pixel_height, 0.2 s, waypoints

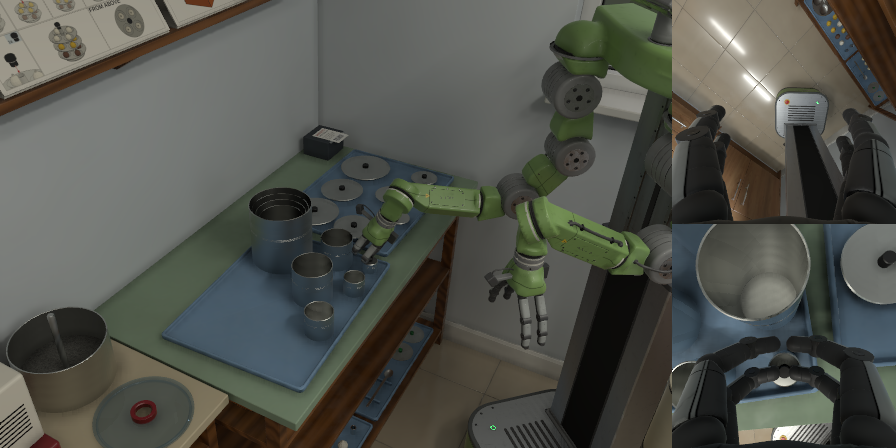R 90 1122 1503, -35 91 22, 55 1 83, 5, tips 19 -11 131, 18 11 131, -18 13 131, -18 -13 132. L 393 949 1048, 0 100 0, -27 0 96, 126, tips 18 74 147, 18 -74 147, -18 -74 147, -18 74 147. Base. Camera 1177, 0 56 83, 100 -1 0

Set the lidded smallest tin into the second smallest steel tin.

R363252059500500500499t500500500i500500500m500495498r500505497 L515317228500500500500 B500500500
